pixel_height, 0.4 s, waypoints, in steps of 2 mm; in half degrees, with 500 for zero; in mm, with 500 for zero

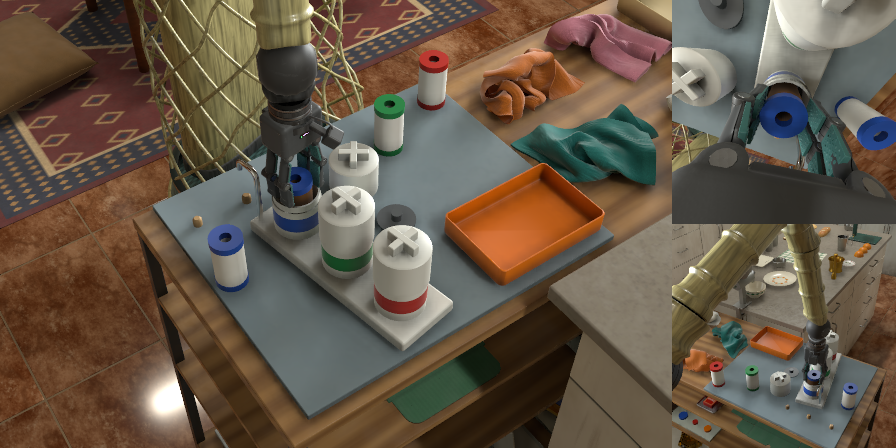R -85 1012 1017, 0 100 1, -72 1 -70, 51. Camera 1940, -2 74 67, 100 2 0

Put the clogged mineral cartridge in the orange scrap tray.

R294167479500500500493
